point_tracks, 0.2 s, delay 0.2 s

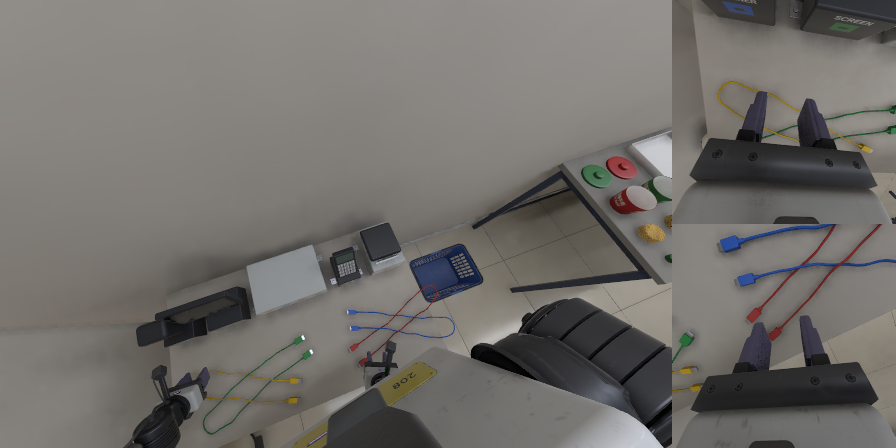R 130 429 708, 1 -4 100, 100 3 -1, 38. L -419 464 673, -11 -5 99, 96 -26 10, 40. Camera 926, 0 -36 -93
0: (383.6, 388.1, 0.589)
1: (366.8, 358.2, 0.709)
2: (385.2, 358.9, 0.708)
10: (171.2, 412.8, 0.554)
11: (205.8, 374.1, 0.676)
12: (185.3, 380.7, 0.670)

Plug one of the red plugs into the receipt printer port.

0: (388.5, 386.0, 0.595)
1: (366.6, 361.0, 0.711)
2: (383.7, 355.1, 0.717)
10: (171.2, 412.9, 0.554)
11: (205.8, 374.1, 0.676)
12: (185.3, 380.7, 0.670)
